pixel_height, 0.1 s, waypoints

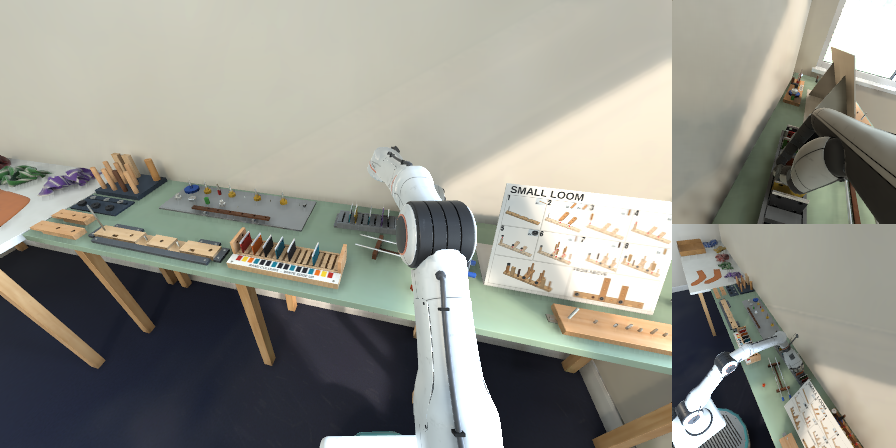R 318 571 784, 17 92 35, 95 -6 -30, 0, tips 22 56 176, 23 76 178, 9 62 103, -14 57 92, -30 56 83. Camera 643, 0 62 78, 100 0 0

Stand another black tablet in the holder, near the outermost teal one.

R423211074500500500500t500504499i500496499m500500495r500500496l500501496
